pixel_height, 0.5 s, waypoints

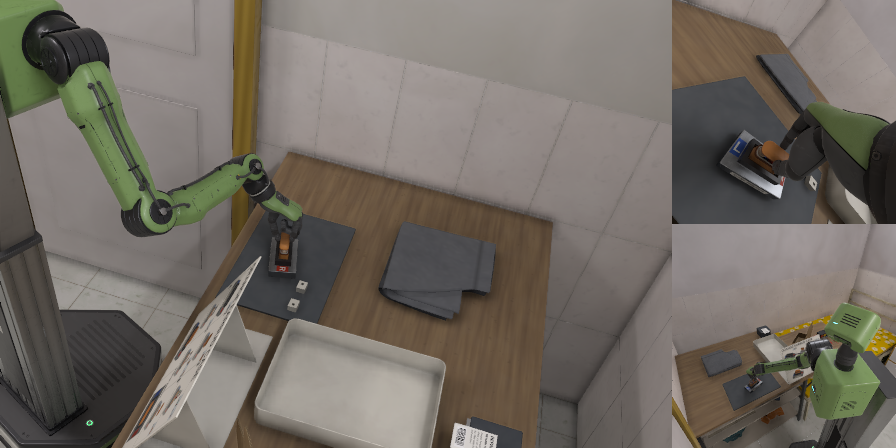R 6 1217 1273, 2 99 -17, 100 -2 -2, 10, tips 15 29 124, 15 64 125, 6 44 68, -11 41 61. Camera 1312, 7 67 74, 99 -11 0

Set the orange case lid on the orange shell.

R284238087500500500490t500504499i501496499m500500501r500500500
